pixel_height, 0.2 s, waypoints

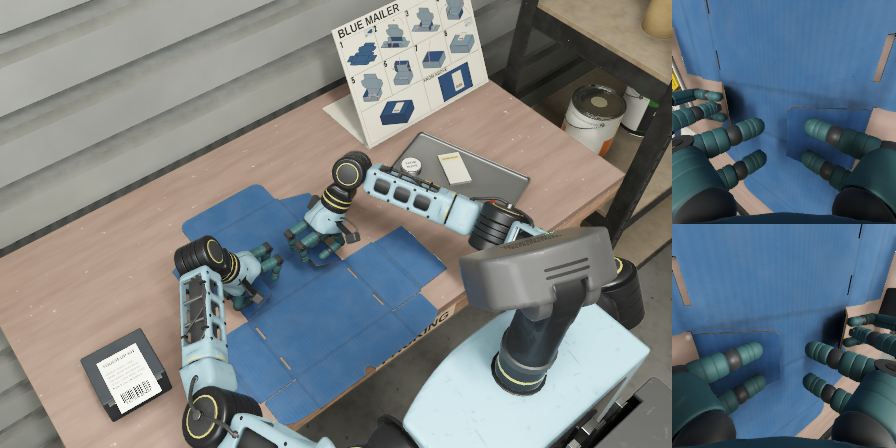R -62 1154 848, -43 83 -35, -65 -55 -52, 37, tips 19 -26 111, 19 26 111, -19 26 111, -19 -26 111. L -142 1153 784, 44 83 34, -65 55 -52, 34, tips 19 25 111, 19 -25 110, -19 -25 110, -19 25 110. Base. Camera 1193, 0 78 63, 100 0 0

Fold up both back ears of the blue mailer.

R305262019500500500501t500500500i500501500m500501500r500498501 L266286020501500500503t500502501i500498501m500498501r500502501
